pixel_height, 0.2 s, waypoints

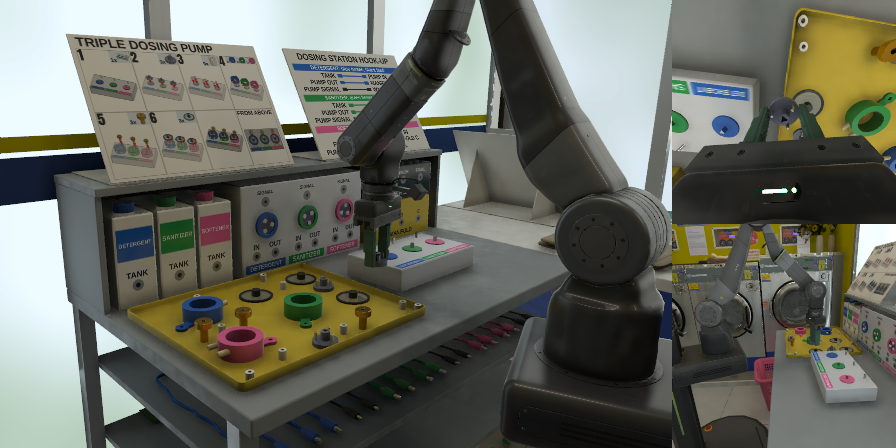R 86 336 1090, 0 100 0, -55 0 -84, 42. Base. Camera 418, 0 24 97, 100 -1 0

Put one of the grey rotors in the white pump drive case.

R388247088501508500488 B500500500
